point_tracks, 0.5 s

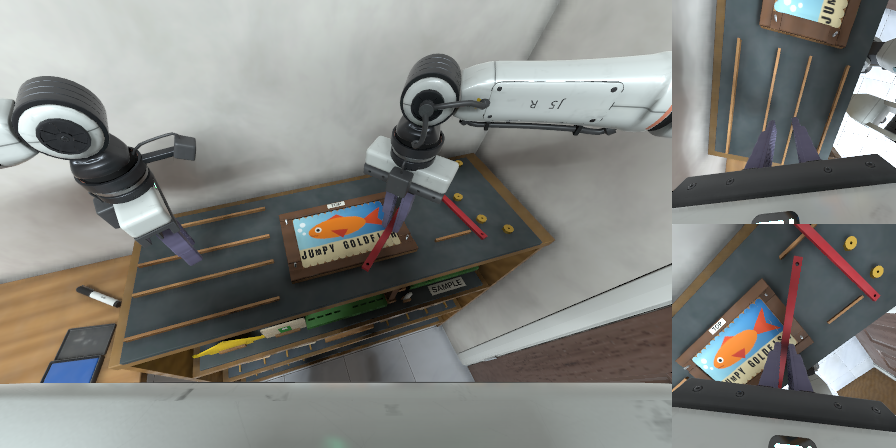R 113 -3 503, 1 58 81, 84 43 -32, 12. L -267 47 458, 0 58 81, 61 65 -46, 30. Base. Head 0 54. Camera 487, 0 -58 -81
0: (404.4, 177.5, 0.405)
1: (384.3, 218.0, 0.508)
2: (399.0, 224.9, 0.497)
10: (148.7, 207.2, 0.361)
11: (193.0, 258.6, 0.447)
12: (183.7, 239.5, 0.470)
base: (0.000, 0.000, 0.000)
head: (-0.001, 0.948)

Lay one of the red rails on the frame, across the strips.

0: (353.6, 207.7, 0.385)
1: (348.0, 243.0, 0.488)
2: (351.6, 251.6, 0.477)
10: (148.5, 207.4, 0.361)
11: (192.9, 258.8, 0.447)
12: (183.6, 239.8, 0.470)
head: (-0.003, 0.946)
